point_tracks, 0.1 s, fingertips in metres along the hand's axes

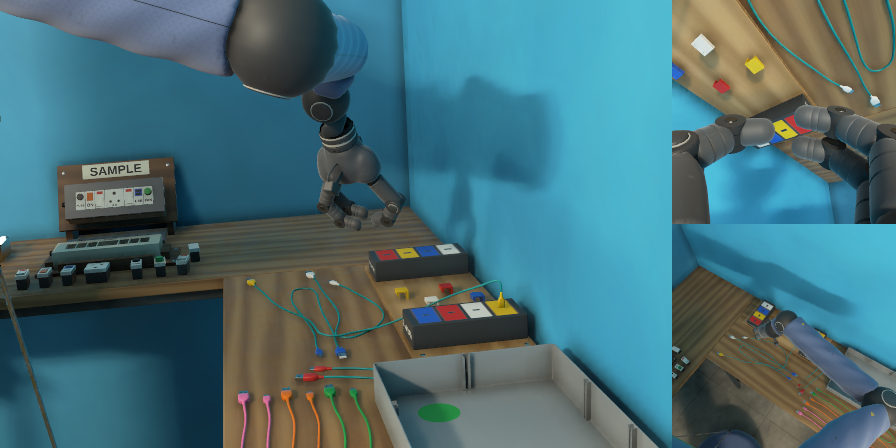R 58 -3 1594, 28 74 61, -87 -8 50, 15, tips 0 -20 158, 15 18 160, -15 18 160. Base. Camera 537, -6 -97 -24
0: (349.7, 168.4, 1.520)
1: (377.3, 222.3, 1.585)
2: (359.5, 220.8, 1.603)
3 thumb: (0.000, -0.020, 0.158)
4 index: (0.015, 0.018, 0.160)
5 middle: (-0.015, 0.018, 0.160)
base: (0.000, 0.000, 0.000)

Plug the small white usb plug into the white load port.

0: (340.7, 165.3, 1.554)
1: (366.8, 220.5, 1.614)
2: (347.7, 222.2, 1.625)
3 thumb: (0.000, -0.020, 0.159)
